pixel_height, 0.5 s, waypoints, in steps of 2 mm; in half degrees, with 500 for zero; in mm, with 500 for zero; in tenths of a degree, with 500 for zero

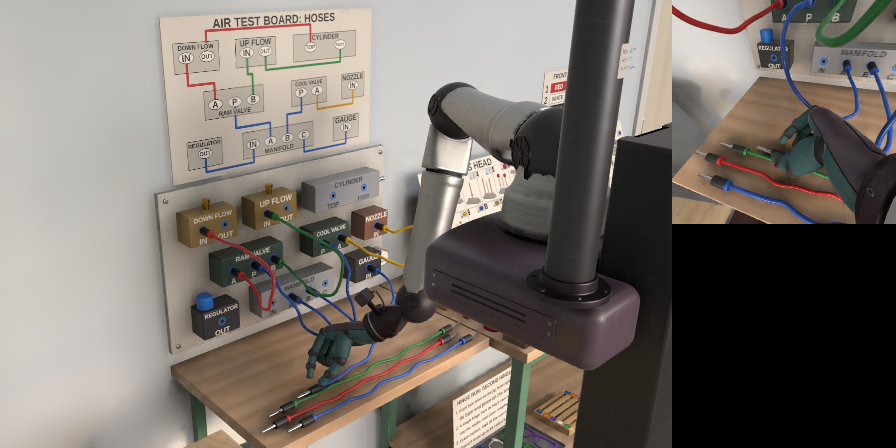R -33 721 1113, -47 79 -40, -65 0 76, 8, tips 15 30 124, 15 63 126, 6 44 74, -10 40 66, -22 40 59. Base. Camera 1604, 0 35 94, 100 0 0

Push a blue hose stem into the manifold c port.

R312378433500502500499t500500500i500500500m500500499r500500499l500500499
